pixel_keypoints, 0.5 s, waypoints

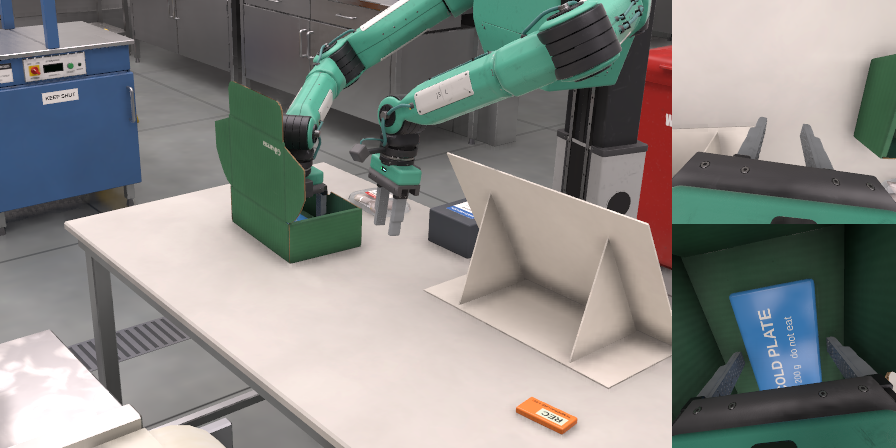R -86 3 1943, -2 92 38, 85 -19 50, 110. L 95 0 1677, -12 94 33, -43 -35 83, 45. Base. Camera 759, 1 -93 -38

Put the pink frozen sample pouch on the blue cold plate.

R459362483433451484486436484 L559406500 B500501500
